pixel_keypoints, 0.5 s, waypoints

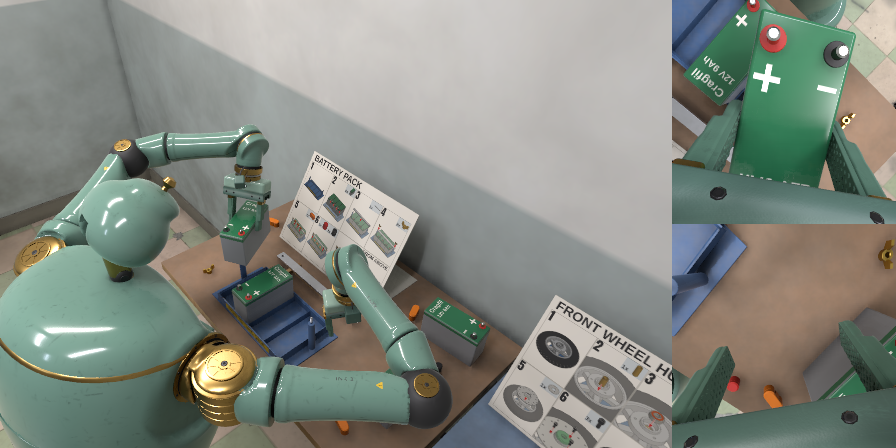R 37 232 1099, 7 72 70, 99 -15 6, 88. L -236 -3 1262, -12 93 34, -95 -21 24, 65. Base. Camera 1800, 2 -78 -62

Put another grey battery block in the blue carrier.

R540637453523668483568691440 L416450474399504490417524473 B500500500
